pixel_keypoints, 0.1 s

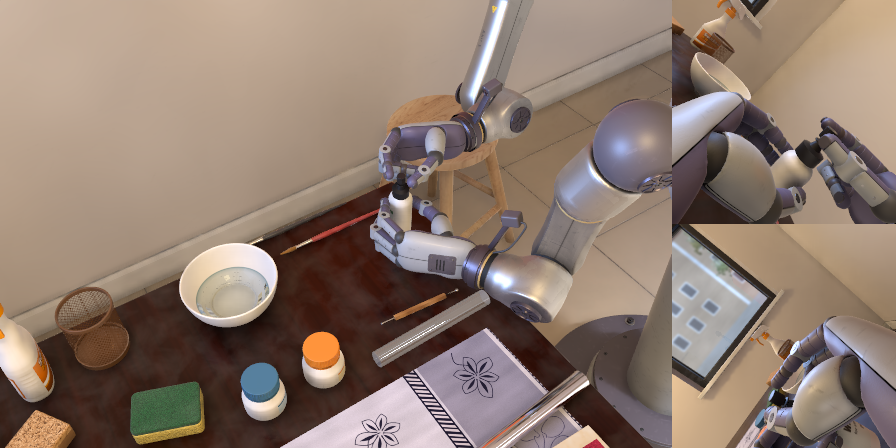R 98 -70 1096, -32 69 -64, -94 -20 26, 3, tips 17 33 136, 24 69 138, 6 36 99, -11 31 89. L 101 -27 1134, -28 -59 75, 96 -20 20, 30, tips 17 -28 136, 25 -75 137, 6 -75 138, -14 -72 133. Camera 901, -7 -70 -71

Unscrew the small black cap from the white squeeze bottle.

R584356500573432499555427500t500499500i500500500m500500500r500500500 L593544500575469499553475501t499470490i499515496m500513494r500504499
